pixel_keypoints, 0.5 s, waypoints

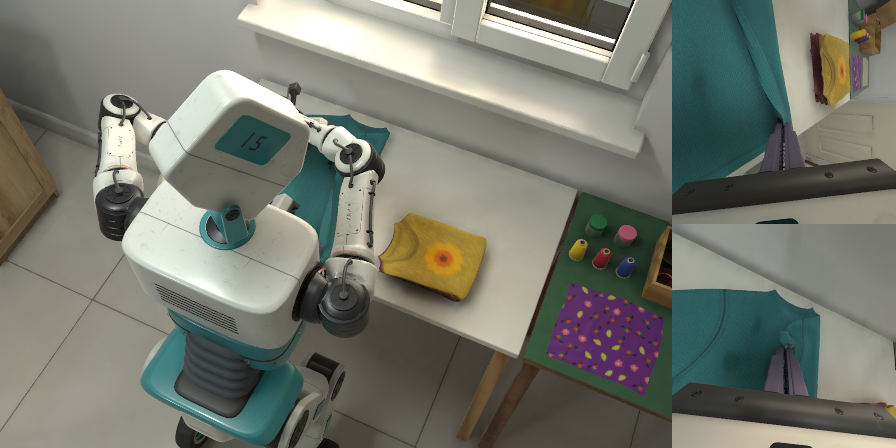R 3 -195 1890, 55 22 80, 81 9 -58, 3. L -50 59 1744, 67 62 42, 61 -14 -78, 4. Base. Camera 1541, -1 -52 -85

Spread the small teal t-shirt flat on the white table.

R478357492503382489509382492 L443490500481536501476536498 B500500500
